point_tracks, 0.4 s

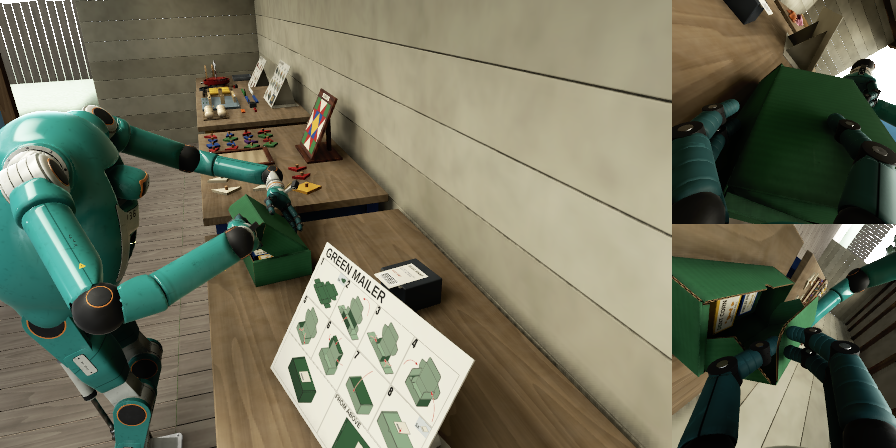R -234 18 1302, -8 -10 99, -66 -74 -13, 2, tips 0 -11 144, 12 10 145, -12 7 143. L -157 -11 1502, 25 64 -73, -60 -48 -64, 98, tips 0 58 146, 12 -57 147, -12 -57 146. Base. Camera 1500, -3 -91 -42
0: (241.9, 235.6, 1.183)
1: (249.6, 233.0, 1.304)
2: (243.8, 226.8, 1.301)
3: (0.000, -0.011, 0.144)
4: (0.012, 0.010, 0.145)
5: (-0.012, 0.007, 0.143)
10: (277.1, 195.9, 1.589)
11: (270.5, 209.7, 1.465)
12: (296.3, 228.6, 1.540)
13: (0.000, 0.058, 0.146)
14: (0.012, -0.057, 0.147)
15: (-0.012, -0.057, 0.146)
base: (0.000, 0.000, 0.000)

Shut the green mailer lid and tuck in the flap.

0: (245.7, 226.0, 1.178)
1: (246.8, 231.0, 1.296)
2: (241.8, 219.4, 1.293)
3: (0.000, -0.018, 0.144)
4: (0.012, 0.017, 0.145)
5: (-0.012, 0.013, 0.144)
10: (277.1, 196.1, 1.589)
11: (270.4, 209.9, 1.464)
12: (296.3, 228.8, 1.540)
15: (-0.012, -0.057, 0.147)
